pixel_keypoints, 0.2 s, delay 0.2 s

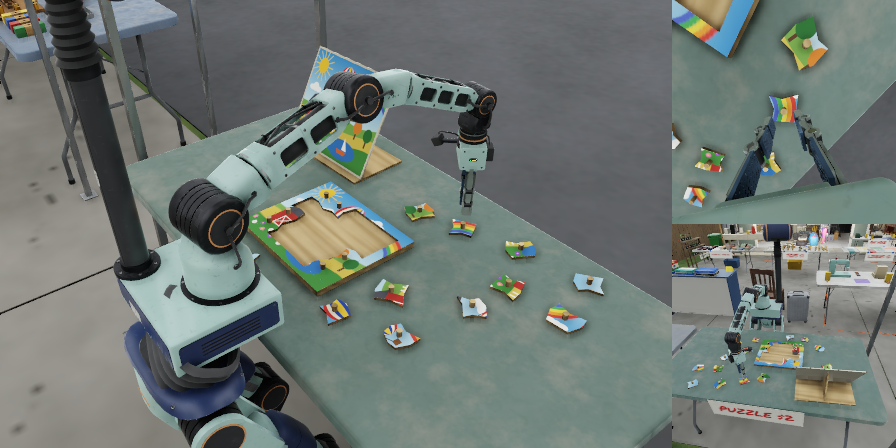R 324 -54 1620, 3 80 60, 7 -60 80, 34. Base. Camera 1019, -3 -80 -59

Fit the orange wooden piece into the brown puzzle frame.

R630431519
